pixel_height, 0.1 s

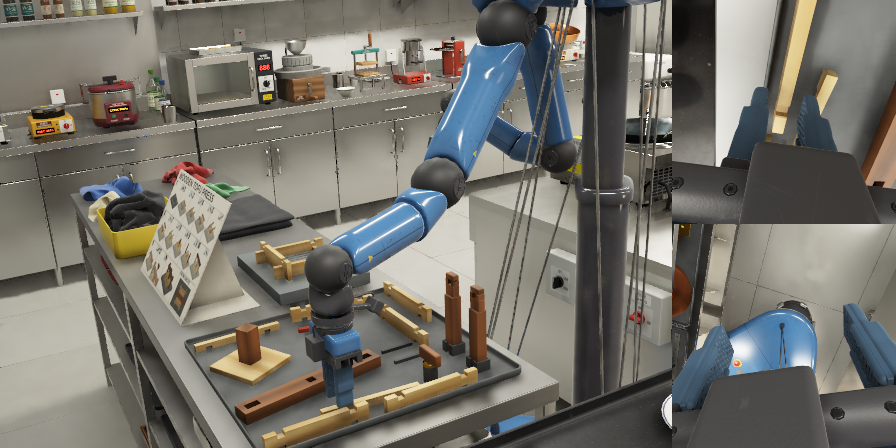R 255 558 2089, -21 97 15, 59 0 80, 94. L -41 648 1085, 1 100 0, -46 0 89, 27. Base. Camera 719, -2 31 95, 100 7 0

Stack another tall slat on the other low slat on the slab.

R437176161 L337398060500500500500 B500500500
